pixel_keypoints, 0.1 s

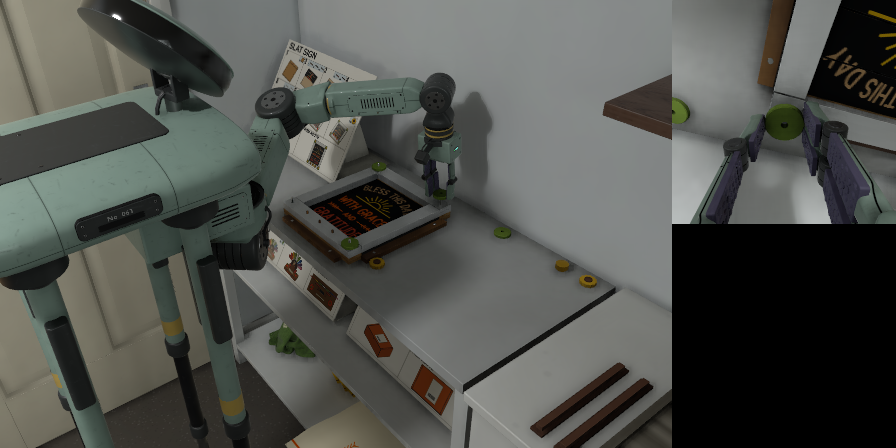R 247 -83 1506, 13 79 60, -77 -31 56, 37. Base. Camera 848, -5 -83 -55

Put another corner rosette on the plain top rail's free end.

R602383501612453502594444500 B500500500
